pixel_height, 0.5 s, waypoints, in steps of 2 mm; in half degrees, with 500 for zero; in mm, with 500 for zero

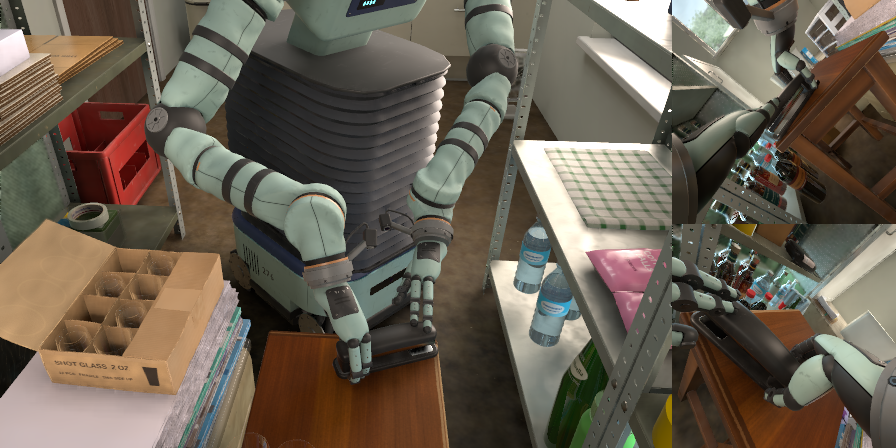R 25 569 523, 4 100 1, 32 0 -95, 30, tips 12 17 104, 16 59 105, 3 60 105. L 127 582 624, -5 92 -38, 13 38 91, 26, tips 47 -87 63, 22 -122 80, 4 -130 84. Camera 1012, 0 55 83, 100 0 0

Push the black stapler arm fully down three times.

R353360221500500500485t503528491i500480494m501489496 L419304226503500499498t500500500i502502501m500501501
